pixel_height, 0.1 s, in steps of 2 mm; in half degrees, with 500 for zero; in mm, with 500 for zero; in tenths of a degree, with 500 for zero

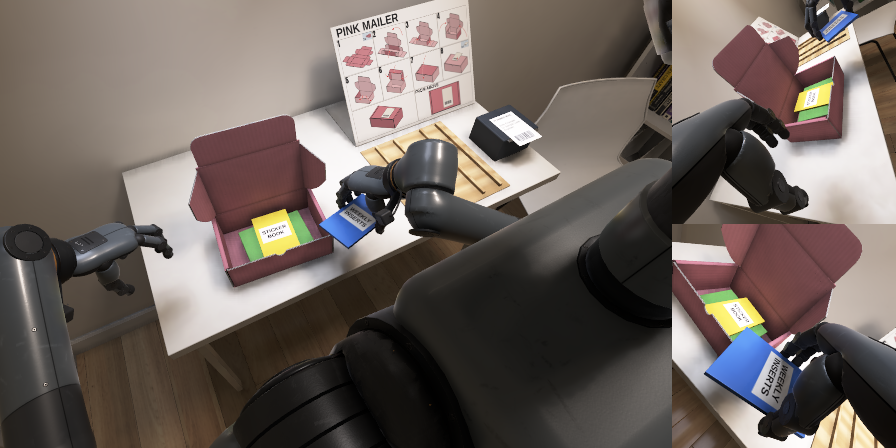R 50 582 445, 0 100 0, -69 0 72, 76, tips 16 2 124, 28 94 125, 6 95 125, -17 94 121. L -331 564 314, 7 99 13, -53 15 -83, 65, tips 16 -6 123, 27 -88 125, 6 -88 124, -13 -40 66. Base. Camera 1501, 0 81 59, 100 0 0

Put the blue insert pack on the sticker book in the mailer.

R340219459501511501485t501514501i499491501m500496500r500499500 L144268468500500500501t500500500i500500500m500500500r500500500 B500500500
